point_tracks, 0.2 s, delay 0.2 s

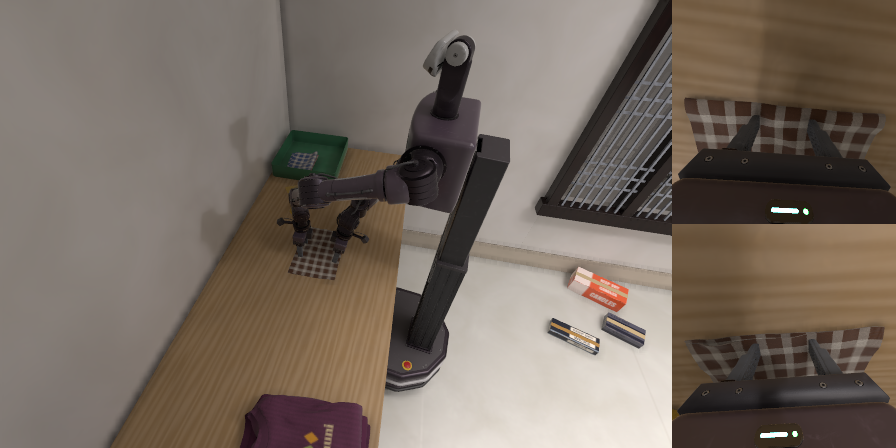R 3 124 1476, -22 66 72, -21 68 -70, 69. L -143 102 1496, -2 71 70, 21 -68 70, 69. Base. Camera 1145, 2 -71 -70
0: (342.6, 234.2, 1.390)
1: (337.9, 244.5, 1.507)
2: (333.6, 260.1, 1.445)
10: (300.6, 227.0, 1.412)
11: (304.8, 239.2, 1.527)
12: (299.1, 254.2, 1.465)
base: (0.000, 0.000, 0.000)

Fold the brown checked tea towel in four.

0: (342.7, 234.7, 1.393)
1: (337.9, 245.7, 1.507)
2: (334.0, 259.7, 1.451)
10: (300.6, 227.5, 1.414)
11: (304.5, 240.2, 1.527)
12: (299.2, 254.1, 1.469)
